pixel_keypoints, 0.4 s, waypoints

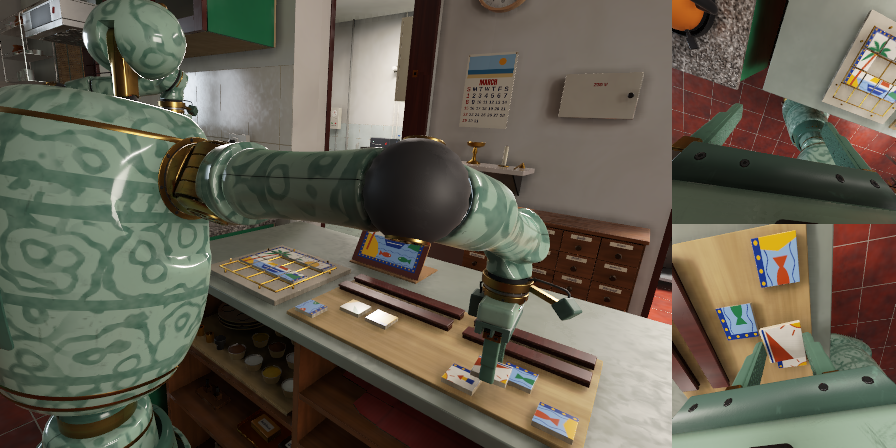R 247 222 599, -5 97 26, -57 18 -80, 51. L -460 -190 1077, -6 97 26, 84 18 -50, 110. Base. Camera 413, 6 -97 -26

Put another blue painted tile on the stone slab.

R590553677583631665582655673 L337334501 B500500500
